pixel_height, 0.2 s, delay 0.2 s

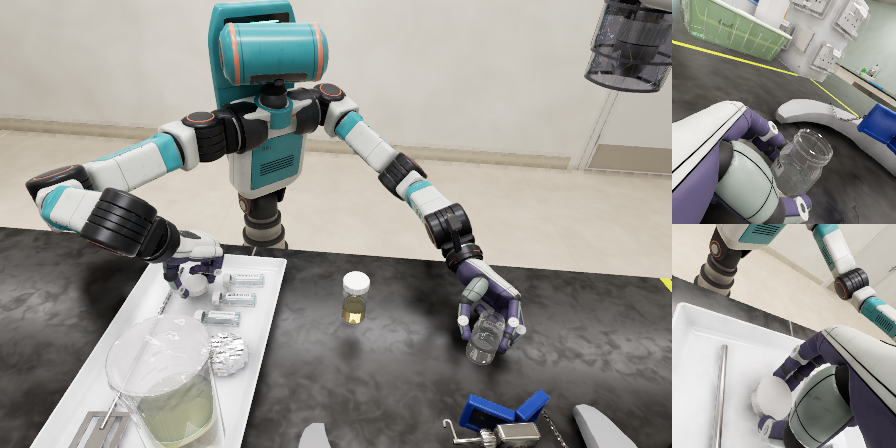R -219 520 536, 0 100 0, 56 0 83, 36, tips 16 18 122, 23 70 123, 6 68 122, -8 29 64, -17 31 56. L 262 520 429, -33 42 -85, -93 0 36, 40, tips 15 -16 122, 24 -71 123, 7 -71 123, -8 -28 64, -18 -30 56. Camera 557, 3 58 81, 100 -4 0

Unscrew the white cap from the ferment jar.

R199284028500500500485t501513497i499492498m500495498r500500499l501500501 L487338037500500500522t500510500i500486500m500486500r499498509l501501508
